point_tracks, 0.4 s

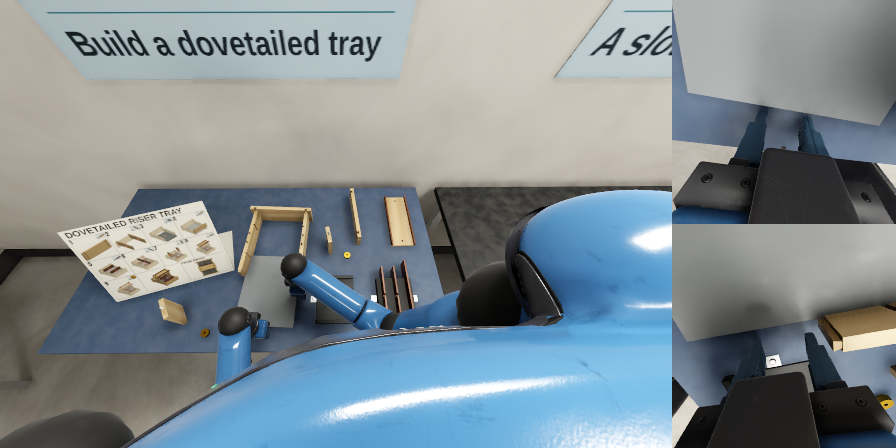R -121 237 816, -2 53 85, 4 -85 53, 50. L -257 370 760, 0 54 84, 100 3 -2, 40. Base. Camera 856, 0 -54 -84
0: (297.7, 277.2, 0.715)
1: (300.5, 297.8, 0.798)
2: (302.8, 278.6, 0.835)
10: (247.7, 327.0, 0.658)
11: (268.1, 332.5, 0.759)
12: (250.4, 331.7, 0.760)
base: (0.000, 0.000, 0.000)

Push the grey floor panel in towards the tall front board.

0: (302.3, 255.2, 0.664)
1: (303.4, 279.3, 0.748)
2: (308.9, 260.0, 0.785)
10: (249.0, 321.5, 0.666)
11: (269.0, 327.7, 0.767)
12: (251.5, 326.9, 0.768)
